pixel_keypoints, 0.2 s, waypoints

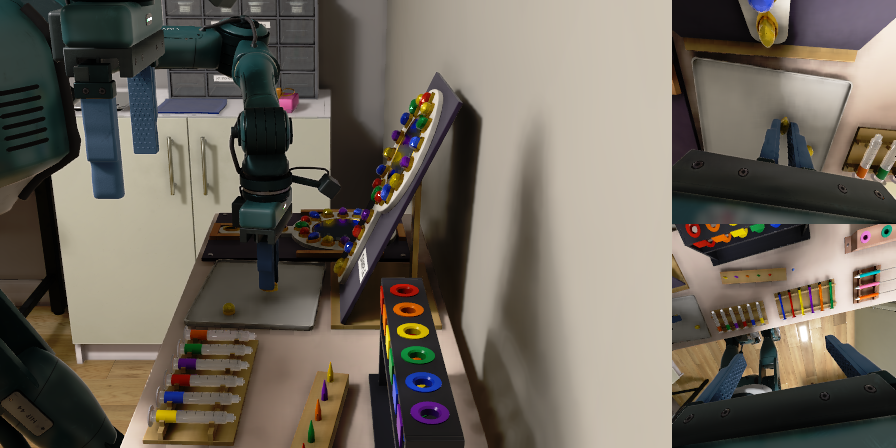R -163 -52 611, -1 94 35, 1 35 -94, 110. L -94 75 1083, -1 93 36, -16 35 -92, 12. Base. Camera 1290, 1 -94 -35

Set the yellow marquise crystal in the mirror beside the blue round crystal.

R279164500 L425433516426557521429549511 B500500500
